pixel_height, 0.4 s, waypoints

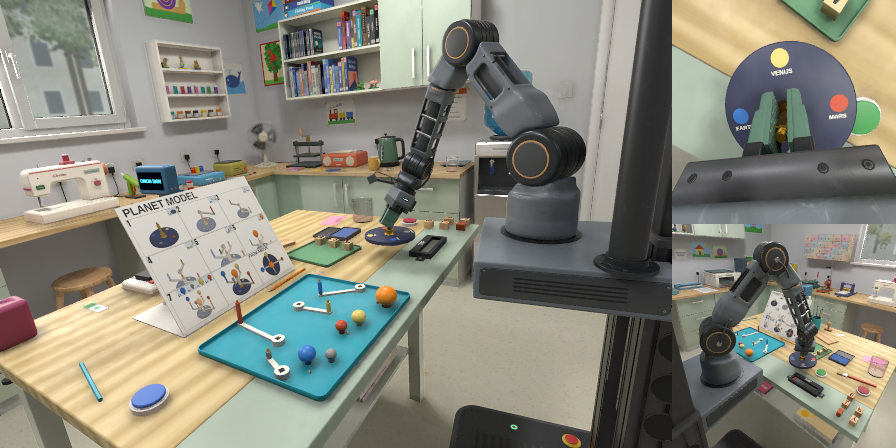R 127 329 1095, -51 86 -5, -11 -1 99, 10. Base. Camera 437, -2 28 96, 100 8 0

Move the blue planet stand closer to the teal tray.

R387219112500502500490 B497500607
